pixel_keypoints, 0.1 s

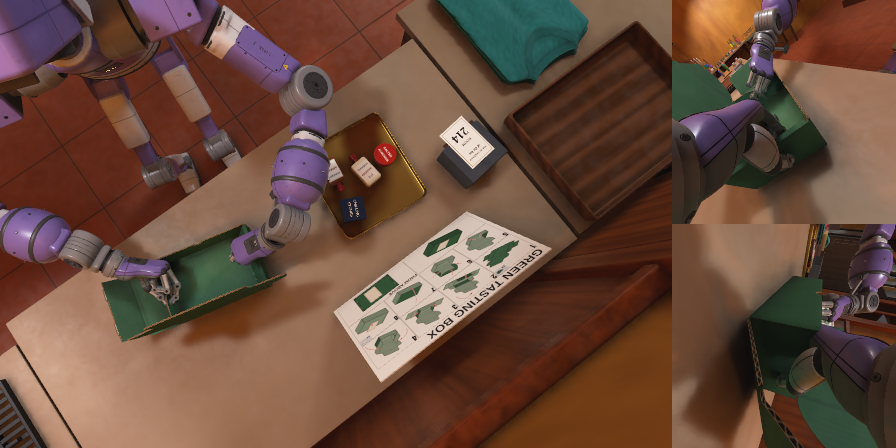R -394 179 1117, 37 87 33, 91 -41 5, 0, tips 14 39 123, 23 50 125, 6 50 124, -10 43 55. L -201 61 1139, -2 20 98, 93 -36 9, 18, tips 16 -35 123, 22 -67 124, 6 -67 122, -11 -45 58. Base. Camera 1179, 0 -15 -99

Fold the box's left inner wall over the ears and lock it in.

R311548512329615509340608510t507540475i494479489m498481488r500500500 L412524511423532510413537510t502478491i500498500m500496502r500502499 B500500500
